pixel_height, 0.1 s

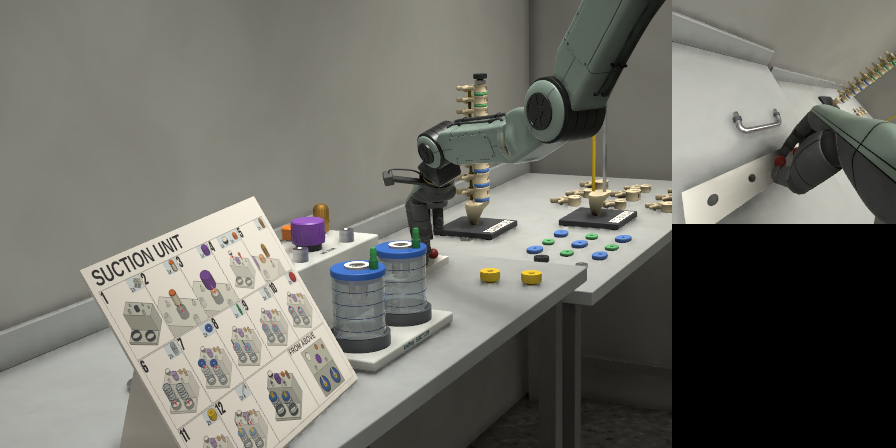R 144 533 2107, 0 100 0, -10 0 99, 7, tips 20 38 148, 21 76 149, 8 53 86, -13 49 77. Base. Camera 568, -1 22 98, 100 4 0

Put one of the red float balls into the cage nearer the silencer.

R419242059500500500493t500504499i500496499m500500496r500500497 B500500500
